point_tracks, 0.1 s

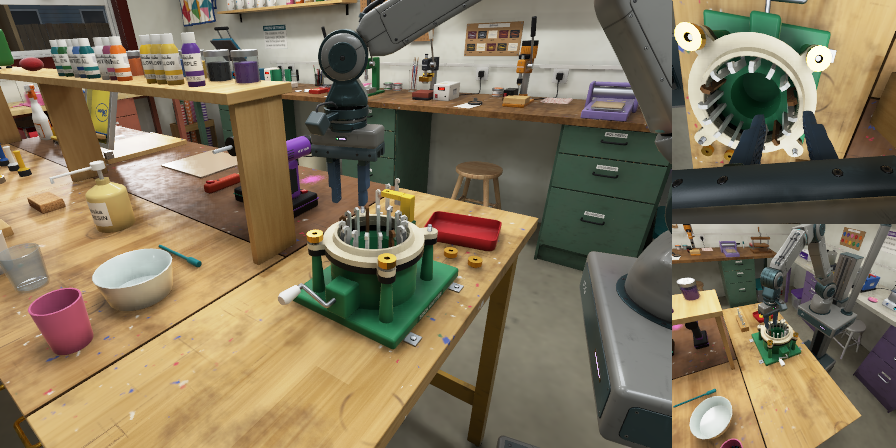R 23 -48 679, 5 89 45, -91 -14 39, 38. Camera 1312, -4 -89 -44
0: (345.9, 125.4, 0.625)
1: (364.5, 197.3, 0.668)
2: (333.3, 193.4, 0.690)

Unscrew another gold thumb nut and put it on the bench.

0: (316.9, 134.0, 0.607)
1: (332.5, 210.2, 0.641)
2: (311.6, 200.1, 0.682)
